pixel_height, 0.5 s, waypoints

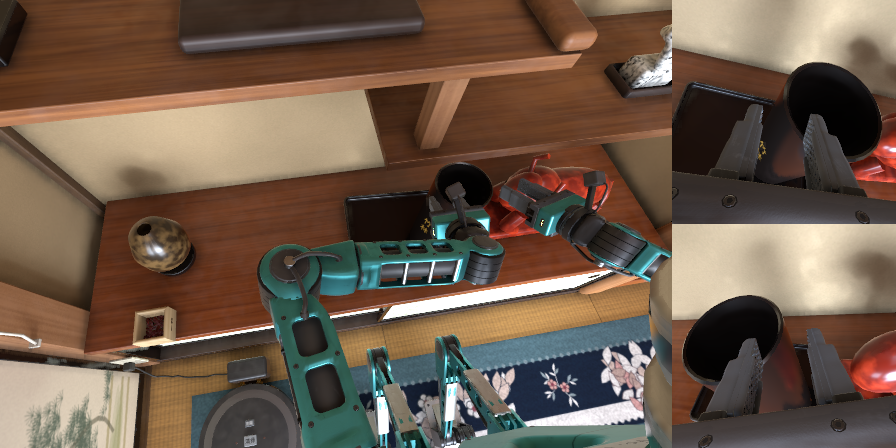R 398 611 388, -40 45 80, 91 8 41, 40. L 241 613 355, 3 57 82, 98 -16 8, 37. Camera 944, 2 90 44, 100 -2 0

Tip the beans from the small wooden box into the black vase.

R561212333478520487554 L410250281477472494500
